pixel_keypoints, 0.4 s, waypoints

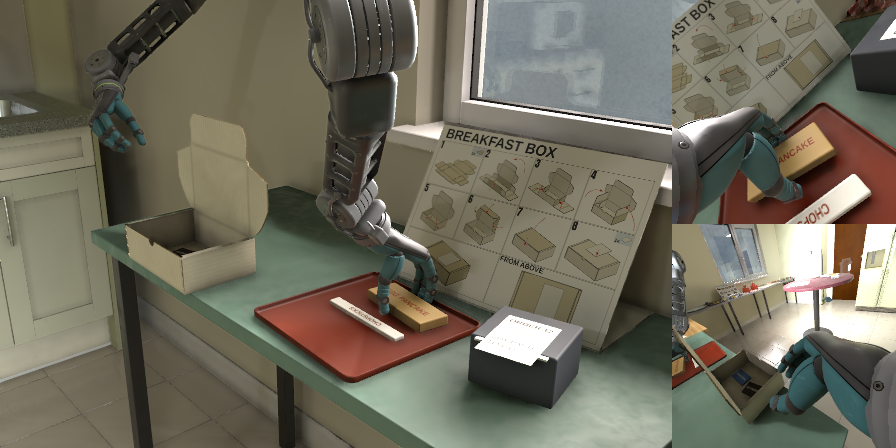R -432 -173 1471, 63 78 -4, -42 29 -86, 37, tips 15 21 125, 24 72 125, 6 72 125, -10 40 66. L 115 127 1150, 0 94 35, -86 18 -48, 69, tips 15 -5 124, 21 -89 125, 4 -89 125, -13 -89 122. Base. Camera 1330, 0 -94 -33

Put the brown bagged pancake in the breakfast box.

R262312500304373498288381502t500500500i500500500m500500500r500500499 L570517502545628501590607503t500500500i500501500m500500500r500500500 B500500499
